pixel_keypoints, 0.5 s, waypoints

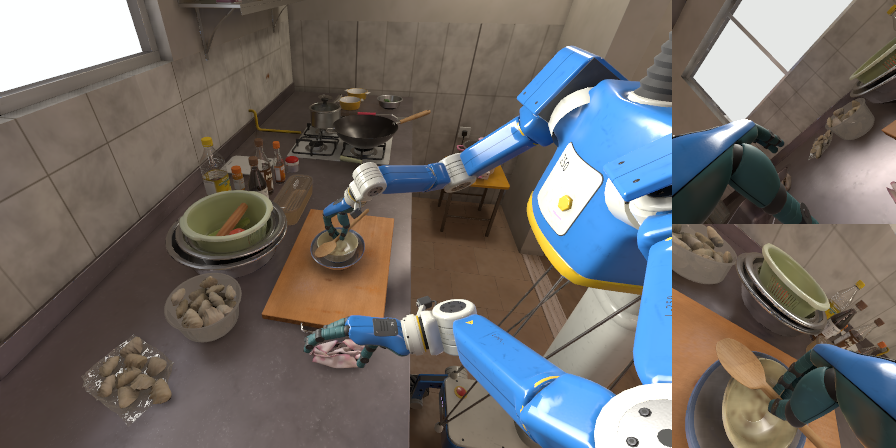R 6 34 1001, 9 82 56, -86 -22 46, 6, tips 15 34 124, 21 55 125, 4 55 125. L 1 238 617, -59 65 48, 81 46 36, 96, tips 15 13 123, 22 -106 124, 4 -106 125. Base. Camera 734, 0 -80 -60

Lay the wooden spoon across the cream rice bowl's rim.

R496466498503518503498516498t500515495i500491497m500494497 L541641500524704500474674500t500499501i500500500m500500500 B500500500
